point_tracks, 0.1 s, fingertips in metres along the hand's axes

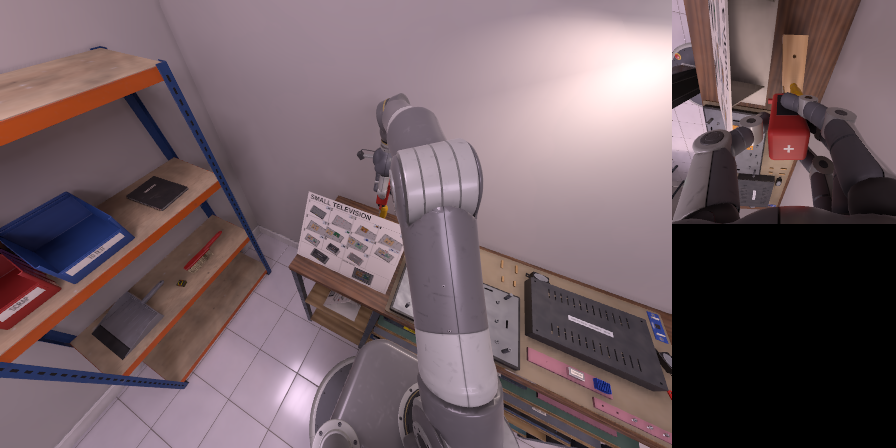R 178 -128 827, 7 61 79, 32 -76 56, 35, tips 0 -27 174, 30 5 177, 0 31 177, -30 2 177. Base. Head 28 52. Camera 1742, 0 -62 -79
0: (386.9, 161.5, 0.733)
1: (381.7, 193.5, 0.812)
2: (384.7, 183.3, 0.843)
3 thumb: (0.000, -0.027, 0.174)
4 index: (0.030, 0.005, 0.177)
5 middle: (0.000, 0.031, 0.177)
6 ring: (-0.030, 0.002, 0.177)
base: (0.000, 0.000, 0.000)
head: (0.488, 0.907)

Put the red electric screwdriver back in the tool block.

0: (376.8, 162.4, 0.764)
1: (372.8, 191.6, 0.848)
2: (375.2, 184.4, 0.871)
3 thumb: (0.000, -0.003, 0.164)
4 index: (0.030, 0.003, 0.176)
5 middle: (0.000, 0.002, 0.166)
6 ring: (-0.030, -0.001, 0.175)
head: (0.485, 0.907)
